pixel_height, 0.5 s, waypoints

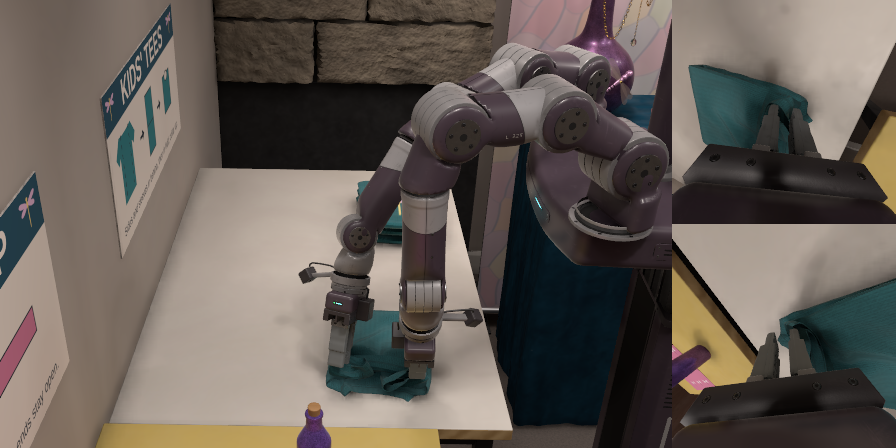R 20 914 1148, -12 92 -36, 35 38 85, 18. L 157 912 1126, 5 94 35, -6 35 -94, 18. Base. Camera 967, 1 49 87, 100 -2 0

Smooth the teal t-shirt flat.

R339344066500499500497 L417352067500500500497 B500500500
